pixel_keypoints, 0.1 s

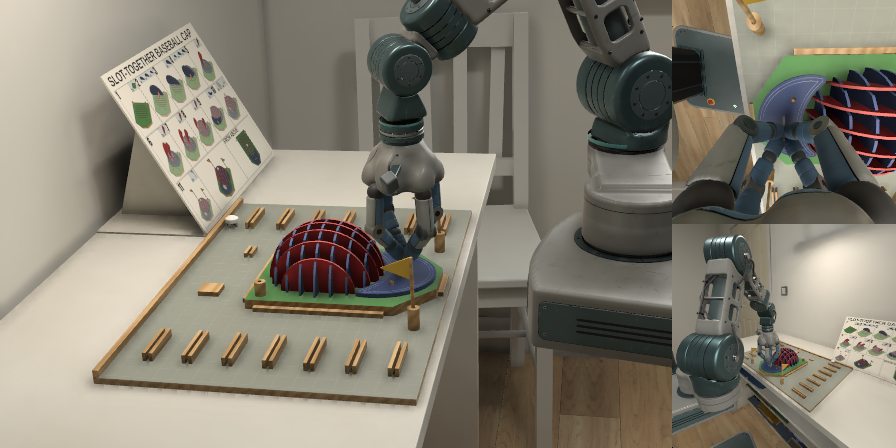R 96 32 1556, 5 92 40, -53 -31 79, 4, tips 0 -12 156, 11 0 156, 0 11 156, -11 0 156. Base. Camera 1426, -5 -93 -36

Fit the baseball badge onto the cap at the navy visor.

R565411504572536502564530500t500508496i485500491m500484491r516500491
